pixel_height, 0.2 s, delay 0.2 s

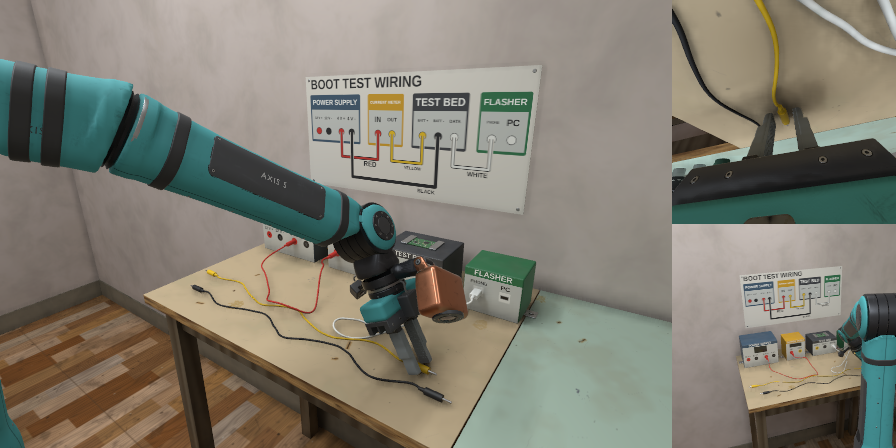R 119 422 539, 37 88 -31, 65 0 76, 26. Camera 439, -1 33 95, 100 3 0

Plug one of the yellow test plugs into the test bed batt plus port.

R417360017500500500474
